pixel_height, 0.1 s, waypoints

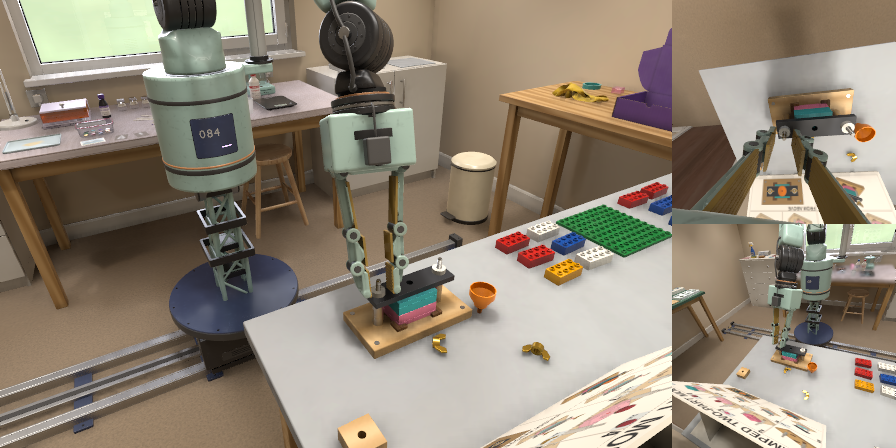R 51 394 528, 7 94 -34, 98 1 21, 32. Camera 500, -2 49 87, 100 3 0

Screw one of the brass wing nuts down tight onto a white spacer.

R381266127500499500524
